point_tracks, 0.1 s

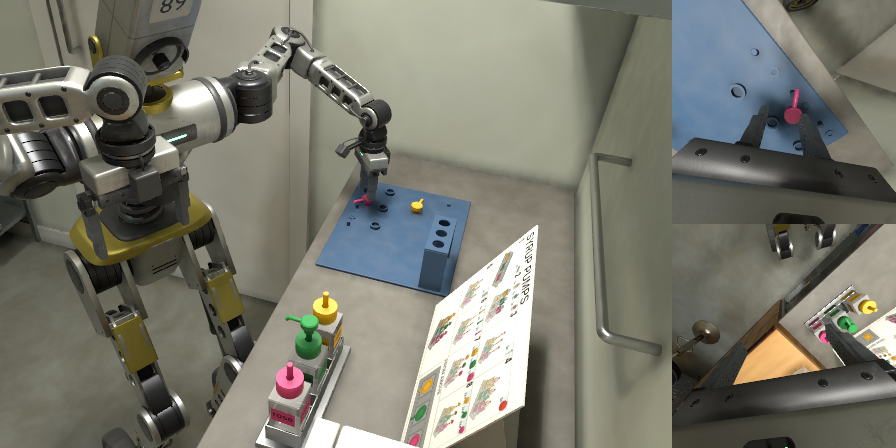R -262 10 822, -5 80 60, 74 -37 55, 110. L 80 -88 1536, -5 80 60, -29 -58 76, 42. Base. Camera 920, 5 -80 -60
0: (128.2, 153.8, 0.749)
1: (96.1, 249.2, 0.786)
2: (184.3, 212.9, 0.858)
10: (370.7, 147.1, 1.465)
11: (362.7, 181.9, 1.560)
12: (370.8, 195.2, 1.513)
base: (0.000, 0.000, 0.000)

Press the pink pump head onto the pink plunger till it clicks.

0: (128.3, 154.1, 0.750)
1: (96.0, 249.5, 0.786)
2: (184.3, 213.2, 0.858)
10: (371.7, 145.9, 1.484)
11: (363.9, 180.2, 1.580)
12: (372.2, 193.2, 1.533)
